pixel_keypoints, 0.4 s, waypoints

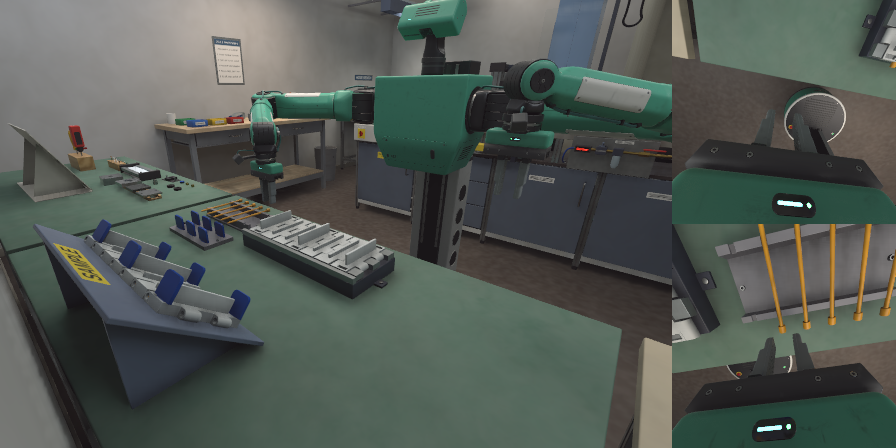R -221 -84 1111, 0 92 38, -75 -25 62, 26. L 355 -69 696, 0 93 38, -76 -25 60, 26. Base. Camera 409, 0 -93 -38

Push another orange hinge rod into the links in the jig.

R431425512438480511429476511 L682360500 B500500500
